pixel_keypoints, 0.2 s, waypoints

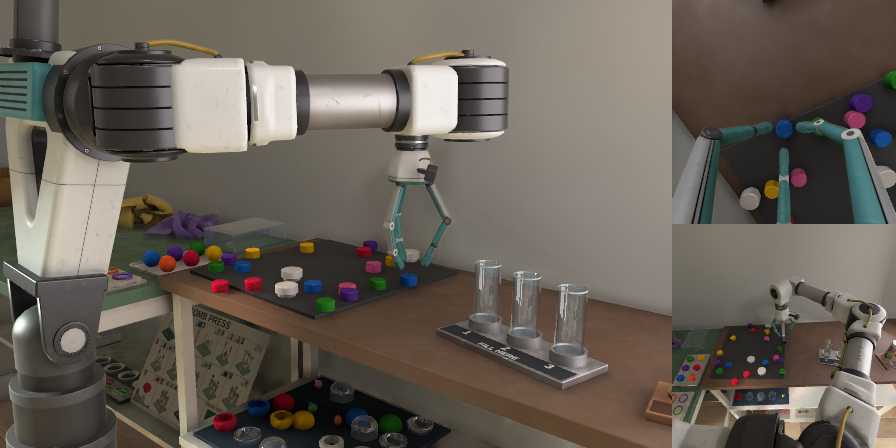R 135 66 1275, 0 98 21, -98 -4 20, 41, tips 0 -27 199, 24 14 200, -23 13 200. Base. Camera 388, 0 -98 -21

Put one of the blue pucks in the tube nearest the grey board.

R573464501590561501553559502t500500500i500500500m500500500 B500500500
